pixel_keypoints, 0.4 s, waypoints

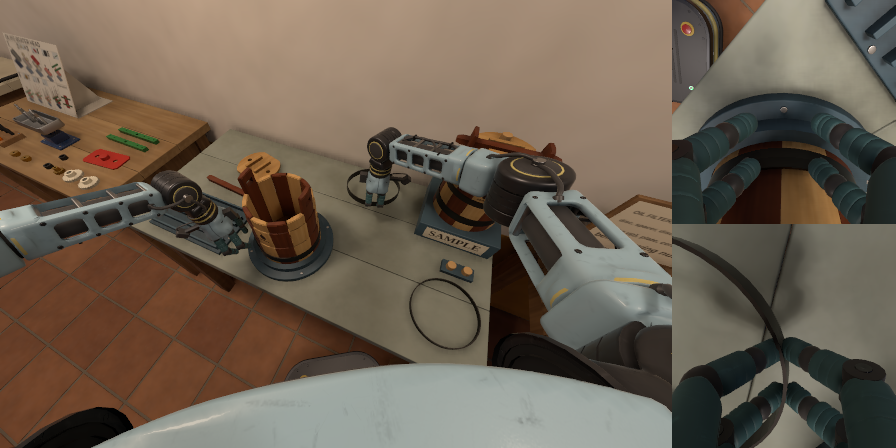R 123 -71 737, 0 57 82, -14 81 -56, 0, tips 18 -6 129, 19 5 130, -19 5 130, -19 -5 130. L -270 45 627, 19 50 84, -36 -76 53, 36, tips 19 26 131, 19 -26 131, -19 -25 131, -19 26 131. Base. Head -9 55. Camera 632, 0 -57 -82

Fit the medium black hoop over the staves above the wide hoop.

R536435398531474412530482412t500530476i500456455m500456455r500543455 L375489500402513497405533504i500500500m500500500r500500500 B500500500
